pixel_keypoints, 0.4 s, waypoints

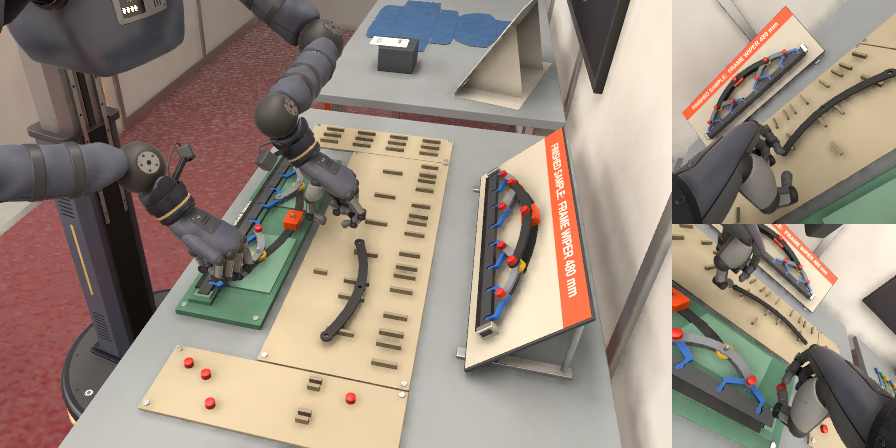R -175 87 926, -2 82 58, 97 16 -20, 2, tips 18 34 107, 18 57 108, 7 45 63, -10 43 56, -22 42 51. L -3 4 1044, -1 81 59, -96 -16 21, 15, tips 17 -26 107, 17 -68 108, 7 -43 74, -10 -40 66, -21 -39 59. Camera 658, 2 -81 -58

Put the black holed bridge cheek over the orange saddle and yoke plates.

R412431600412518592421520593t501507497i501493497m500500501r500499501l501499501 L523477424509563429533569428t500500500i500500500m500500500r500499499l499500500
